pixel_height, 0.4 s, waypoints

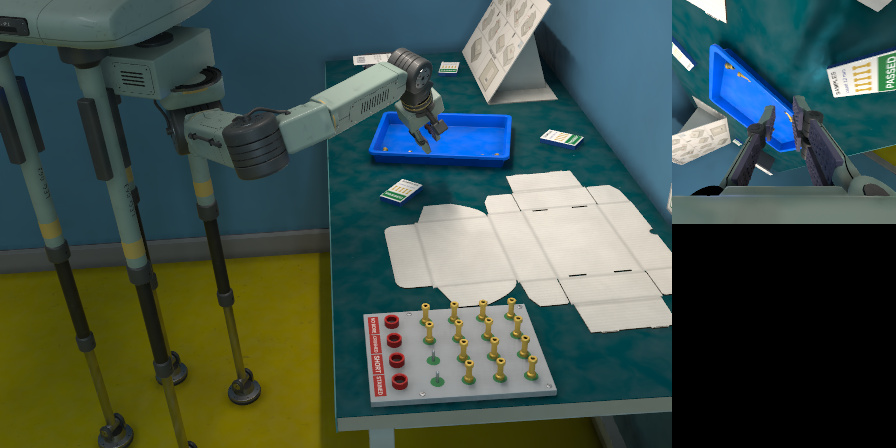R 156 723 1495, 21 83 51, -84 42 -34, 22. Base. Camera 839, -3 53 85, 100 7 0

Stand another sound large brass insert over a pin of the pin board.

R421115104494527531500 B500500500
